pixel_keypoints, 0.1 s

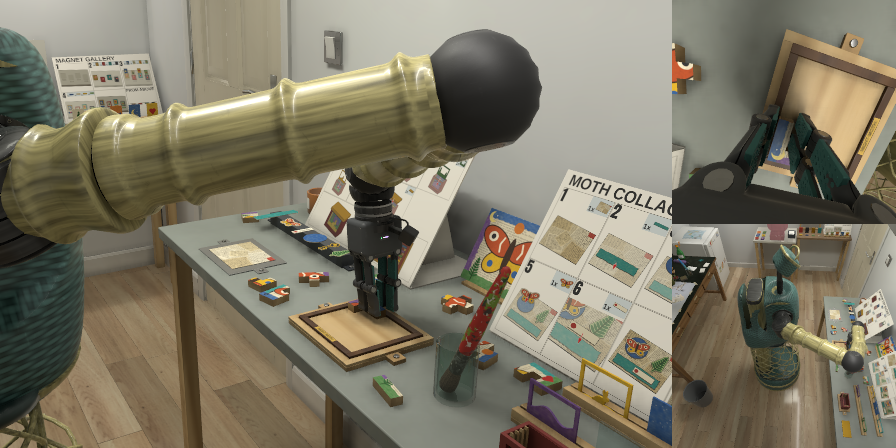R 72 131 1200, 6 97 24, -85 18 -50, 25. Camera 1355, 1 -95 -33

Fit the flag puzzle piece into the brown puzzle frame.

R537512500553607502528617498
